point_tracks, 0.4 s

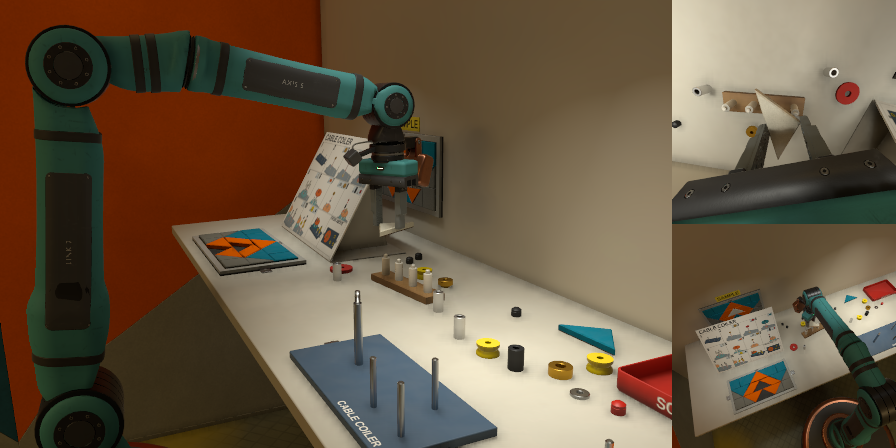R 104 -6 1210, 3 98 21, -74 -12 66, 44. Camera 389, -3 -98 -22
0: (386.8, 159.1, 1.185)
1: (400.9, 222.0, 1.189)
2: (375.0, 218.3, 1.231)

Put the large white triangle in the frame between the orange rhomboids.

0: (328.8, 155.8, 1.264)
1: (333.2, 215.8, 1.261)
2: (327.7, 210.5, 1.318)
